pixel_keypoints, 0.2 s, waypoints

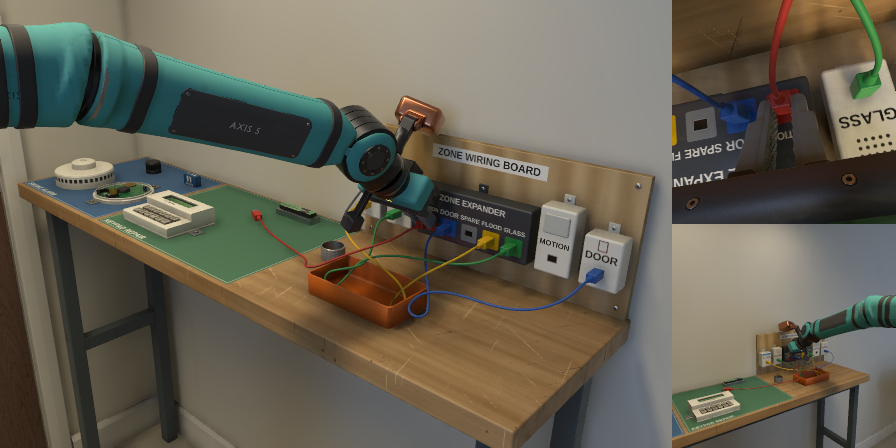R 140 -10 1044, 49 44 75, -73 -26 63, 13. Camera 447, 1 -93 -36

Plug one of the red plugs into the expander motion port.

R554436499590492504580488496
